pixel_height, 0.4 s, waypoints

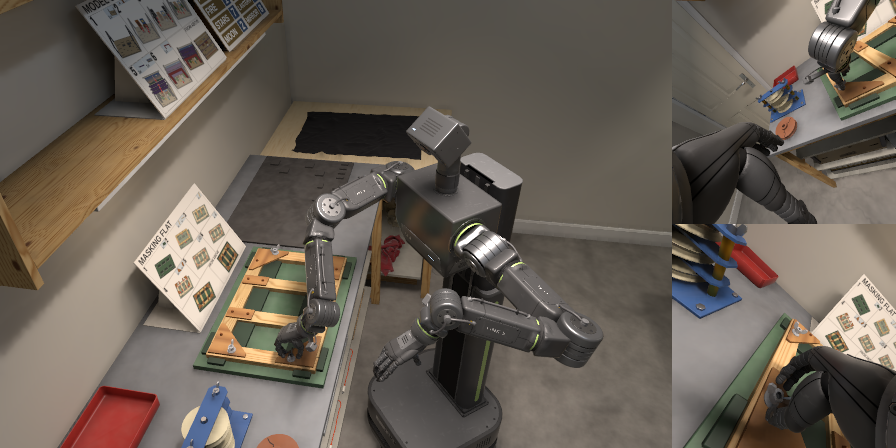R -162 1179 979, 0 100 0, -96 0 28, 29, tips 12 19 105, 20 60 106, 5 60 105, -8 33 53, -18 33 48. L 110 1017 802, 0 100 0, 98 0 22, 81, tips 13 10 103, 18 -89 104, 3 -90 105, -11 -90 102, -24 -88 86. Base. Camera 1243, -2 60 80, 100 3 0

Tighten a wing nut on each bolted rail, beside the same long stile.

R286335108500474500501t500500500i500500500m500501500r500500501l500500501 L397365226500500500500 B500500500
